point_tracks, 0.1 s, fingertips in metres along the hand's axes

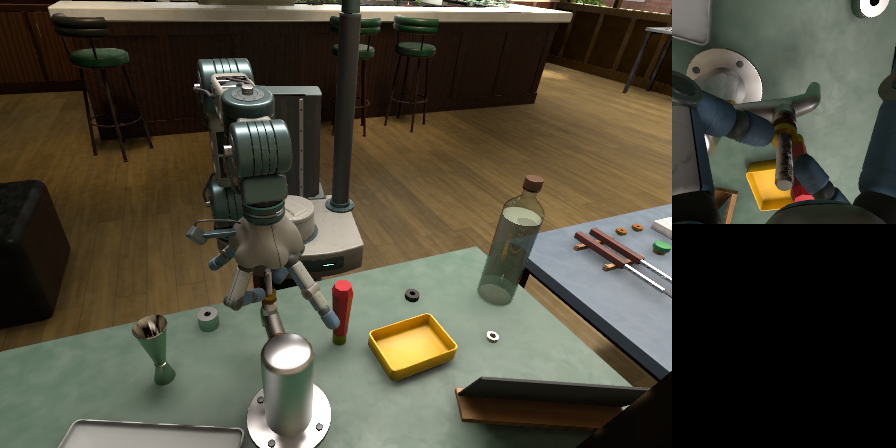R -110 120 663, -5 84 55, 52 -45 73, 28, tips 0 -23 127, 121 0 141, 0 24 126, -122 0 140. Base. Camera 1556, 4 -84 -55
0: (264.7, 236.0, 0.598)
1: (258.7, 304.2, 0.646)
2: (277.4, 287.3, 0.681)
3 thumb: (0.000, -0.023, 0.127)
4 index: (0.121, 0.000, 0.141)
5 middle: (0.000, 0.024, 0.126)
6 ring: (-0.122, 0.000, 0.140)
base: (0.000, 0.000, 0.000)

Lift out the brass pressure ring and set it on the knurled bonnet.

0: (264.8, 239.8, 0.602)
1: (260.4, 306.1, 0.652)
2: (276.3, 291.5, 0.682)
3 thumb: (0.000, -0.019, 0.128)
4 index: (0.124, 0.000, 0.138)
5 middle: (0.000, 0.020, 0.128)
6 ring: (-0.124, 0.000, 0.138)
